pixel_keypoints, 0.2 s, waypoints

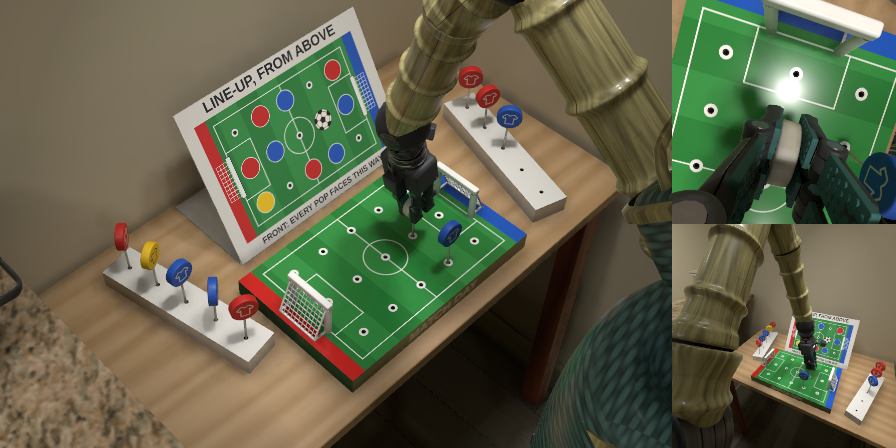R 138 -34 1796, 15 53 84, 70 54 -47, 14. Camera 1462, 0 -65 -76

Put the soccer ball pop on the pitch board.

R572410500567456503591482497
